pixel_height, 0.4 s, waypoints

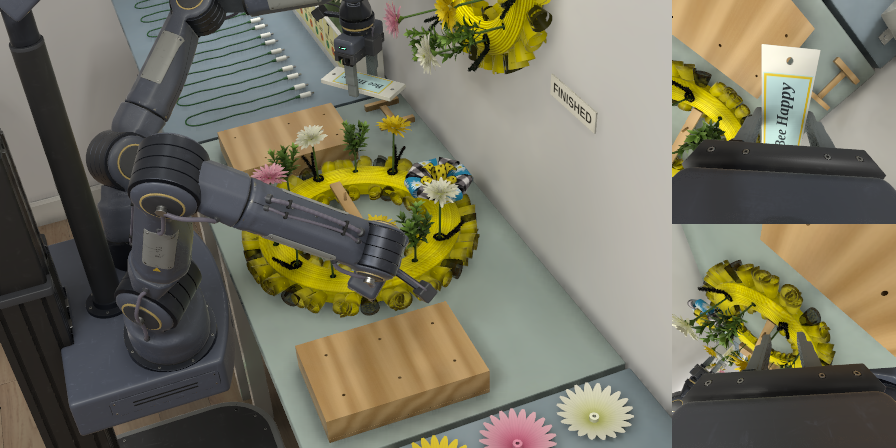R -34 1032 1208, -3 74 67, -57 54 -62, 37. L -44 986 1749, 0 100 0, 57 0 82, 59. Base. Camera 1136, -6 61 79, 99 10 0

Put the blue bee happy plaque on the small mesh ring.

R378270104 L350087180499446500491
